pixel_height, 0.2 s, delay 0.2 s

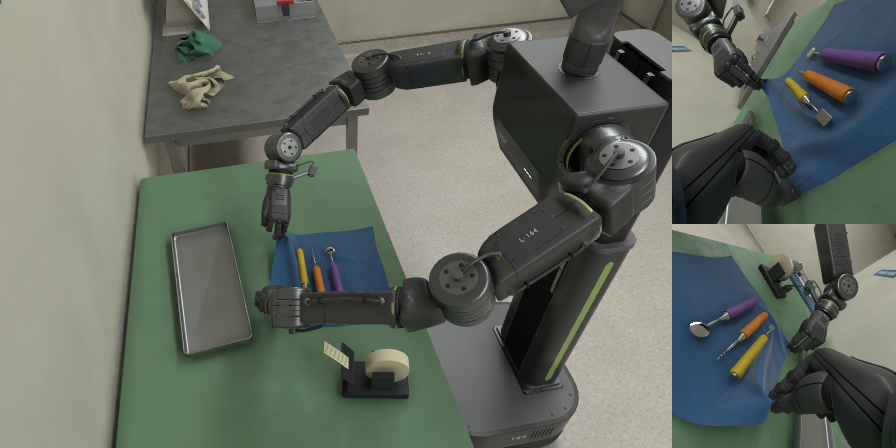R -149 852 830, -24 97 -9, 11 -7 -99, 0, tips 12 35 106, 21 42 105, 6 40 105, -9 36 47, -18 35 43. L -145 898 632, -25 97 0, 25 7 -96, 13, tips 11 -25 105, 20 -50 106, 5 -50 106, -9 -33 55, -18 -33 49. Base. Camera 912, -1 70 71, 100 2 0

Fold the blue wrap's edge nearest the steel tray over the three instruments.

R277234060t503519493i496490496m499493497r500500500l501499500 L274315012500500500488t501491499i500510500m500509500r500500500l500500500 B500500500
